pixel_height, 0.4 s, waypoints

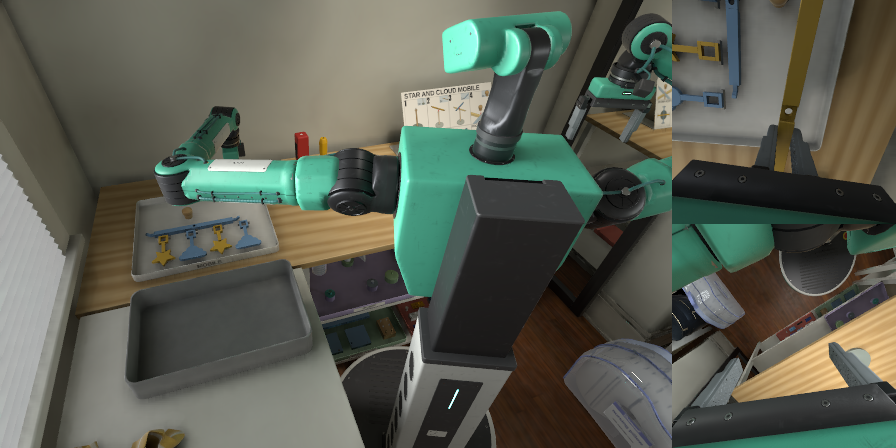R 608 421 805, 1 100 0, -100 1 9, 110. L -329 762 1113, -1 100 1, -24 -1 97, 17. Base. Camera 890, 1 66 75, 100 -2 0

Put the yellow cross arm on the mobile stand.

R597133468 L273158186500498500484 B500500500
